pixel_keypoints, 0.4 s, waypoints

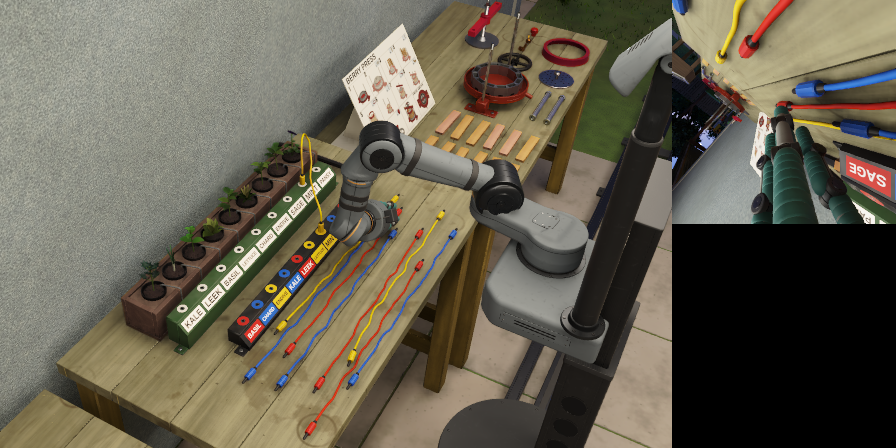R 145 -28 2134, 39 -11 91, -27 94 23, 26. Base. Camera 1417, 3 -75 -66

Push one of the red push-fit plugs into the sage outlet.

R542488519560468518556491518 B500500500
